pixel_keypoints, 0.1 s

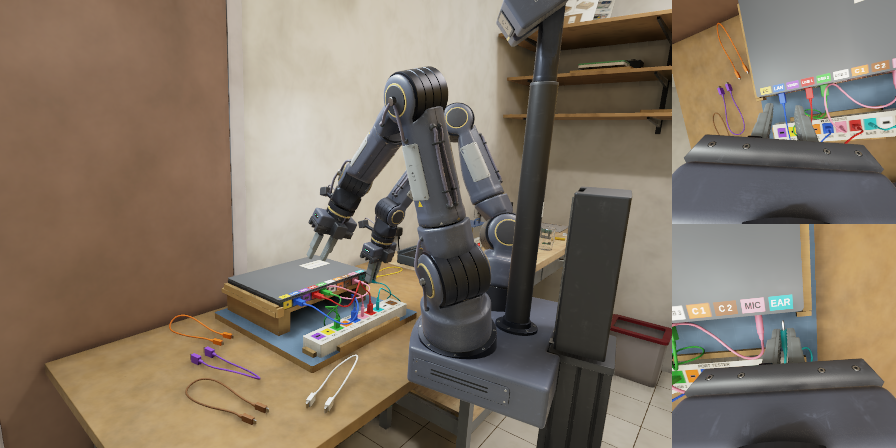R 107 166 1314, -22 90 38, 69 -13 71, 9. L -48 80 1115, -43 84 34, 81 19 56, 30. Base. Camera 543, 2 -98 -21

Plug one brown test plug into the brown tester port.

R543528500532580503535578498 L478488488468555471449548463 B500500500
